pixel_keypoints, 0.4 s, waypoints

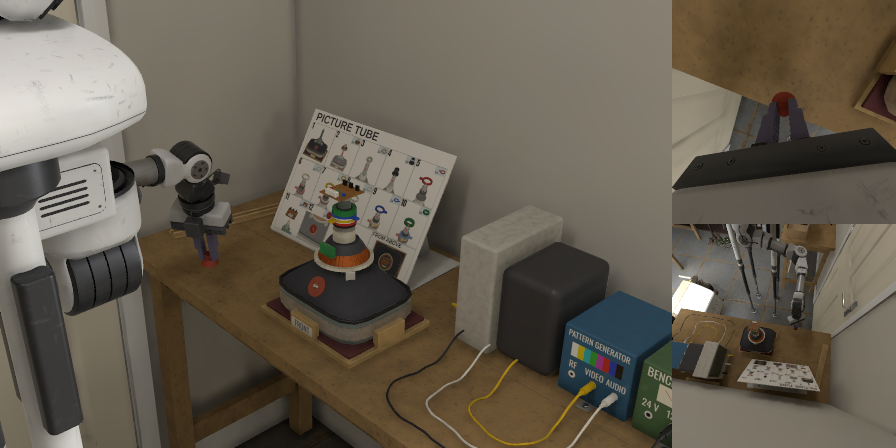R -257 59 1656, 6 78 63, 97 11 -22, 14. Base. Camera 1635, 0 -90 -44

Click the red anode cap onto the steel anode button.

R392509405414558422422563421 B500500500
